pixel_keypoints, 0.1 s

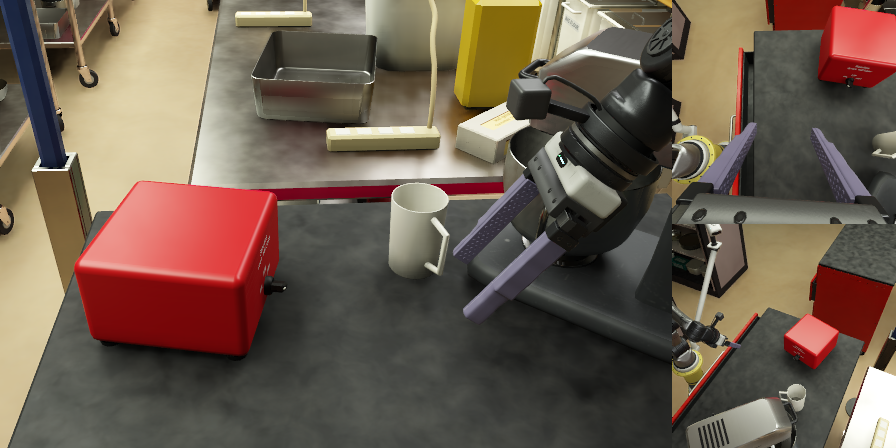R 121 47 575, -56 68 48, 5 -55 84, 73. Camera 604, 2 -83 -56

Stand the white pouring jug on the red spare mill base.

R729430528632593564629538504
